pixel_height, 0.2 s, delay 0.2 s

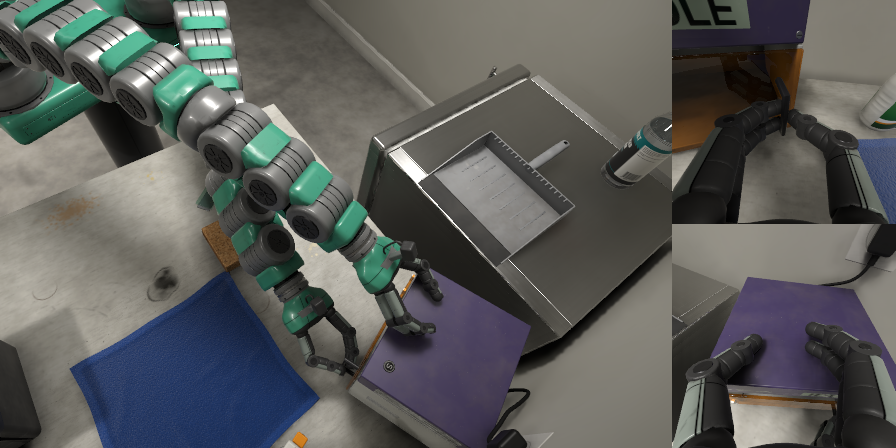R 202 612 208, 75 46 -47, -46 -14 -87, 47, tips 0 -33 145, 12 32 147, -12 32 147. L 78 735 148, 60 36 -71, -77 0 -64, 2, tips 0 11 145, 12 -6 146, -12 -10 147. Camera 804, 8 86 50, 100 -9 0

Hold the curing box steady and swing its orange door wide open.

R426310183501500501504t500496501i500500500m500500500 L340360071501502501498t500492497i500504498m500508497
